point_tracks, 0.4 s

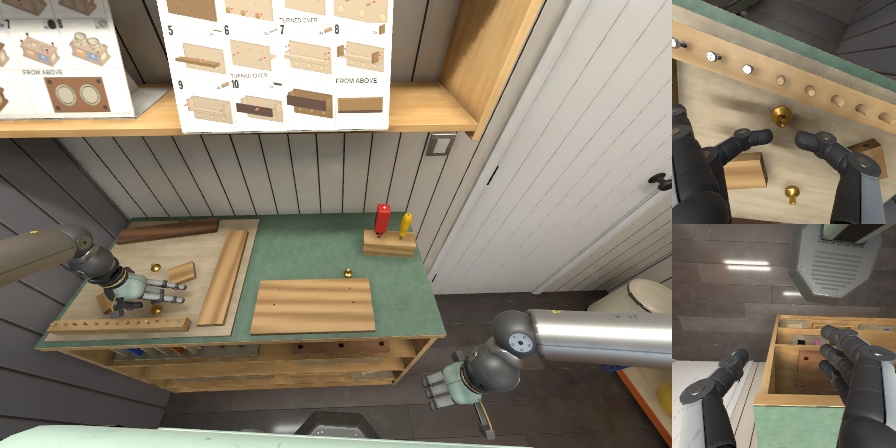R 288 421 617, 0 69 73, -99 10 -10, 83, tips 0 -51 145, 23 50 147, 0 50 146, -23 50 147. L -579 248 753, 1 68 73, -96 21 -19, 22, tips 0 21 129, 23 -102 129, 0 -19 131, -23 -103 129. Base. Head 2 47. Camera 1642, 0 -68 -73
0: (468.0, 379.5, 0.529)
1: (468.3, 386.5, 0.622)
2: (429.6, 393.5, 0.611)
3: (0.000, -0.051, 0.145)
4: (0.023, 0.050, 0.147)
5: (0.000, 0.050, 0.146)
6: (-0.023, 0.050, 0.147)
10: (121.9, 284.1, 0.665)
11: (139.6, 305.5, 0.749)
12: (154.6, 301.7, 0.757)
13: (0.000, 0.021, 0.129)
14: (0.023, -0.102, 0.129)
15: (0.000, -0.019, 0.131)
16: (-0.023, -0.103, 0.129)
base: (0.000, 0.000, 0.000)
head: (0.040, 0.820)

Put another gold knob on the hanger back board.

0: (468.1, 379.4, 0.529)
1: (468.3, 386.5, 0.622)
2: (429.6, 393.5, 0.611)
4: (0.023, 0.050, 0.146)
5: (0.000, 0.050, 0.147)
10: (123.9, 284.7, 0.669)
11: (141.0, 305.9, 0.752)
12: (156.1, 302.2, 0.760)
13: (0.000, 0.020, 0.129)
14: (0.023, -0.102, 0.130)
16: (-0.023, -0.103, 0.130)
head: (0.038, 0.820)
